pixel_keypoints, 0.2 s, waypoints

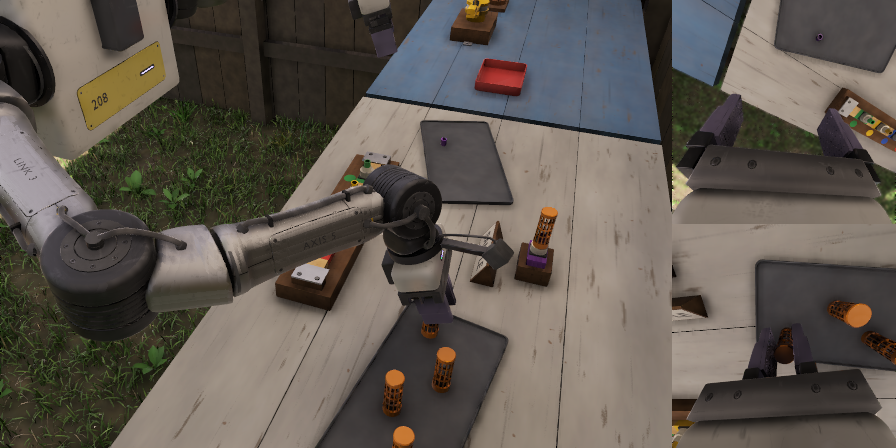R 135 108 754, 35 78 52, -27 61 -74, 21. L 96 -366 1120, 31 74 60, -2 63 -77, 94. Camera 628, 0 -78 -63

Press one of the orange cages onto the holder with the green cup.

R560428541587522537585545547 L531137501549239500547206500
